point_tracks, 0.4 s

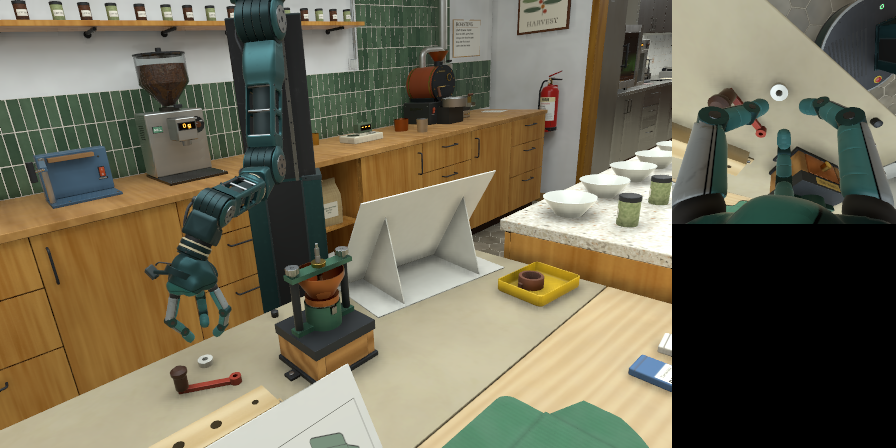R -263 207 880, 9 94 33, 71 -29 64, 42, tips 0 -30 152, 26 15 153, -25 14 152. Base. Camera 1334, -8 -94 -32
0: (190.7, 272.6, 0.841)
1: (188.3, 334.2, 0.861)
2: (216.4, 320.5, 0.900)
3: (0.000, -0.030, 0.152)
4: (0.026, 0.015, 0.153)
5: (-0.025, 0.014, 0.152)
base: (0.000, 0.000, 0.000)

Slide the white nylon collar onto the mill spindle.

0: (188.1, 279.7, 0.842)
1: (185.0, 341.1, 0.861)
2: (213.1, 327.4, 0.900)
4: (0.026, 0.014, 0.153)
5: (-0.025, 0.015, 0.152)
